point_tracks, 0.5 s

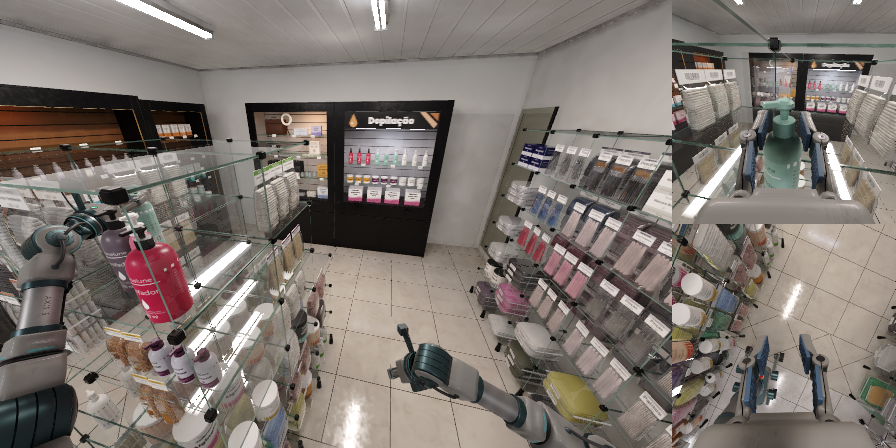R 188 437 664, -11 60 79, 97 -10 21, 40. L -578 -80 646, 6 -56 82, 100 3 -5, 40. Base. Head 0 25. Camera 1893, 0 -90 -43
0: (414.1, 366.9, 0.568)
1: (389.1, 372.9, 0.657)
2: (407.6, 368.1, 0.670)
10: (95.7, 218.1, 0.547)
11: (144.5, 195.6, 0.644)
12: (124.8, 195.1, 0.647)
base: (0.000, 0.000, 0.000)
head: (-0.001, 0.436)

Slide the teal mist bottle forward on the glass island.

0: (414.0, 366.8, 0.568)
1: (389.0, 372.8, 0.657)
2: (407.4, 368.0, 0.670)
10: (97.6, 217.3, 0.551)
11: (139.4, 194.9, 0.650)
12: (132.6, 194.8, 0.651)
head: (0.000, 0.438)
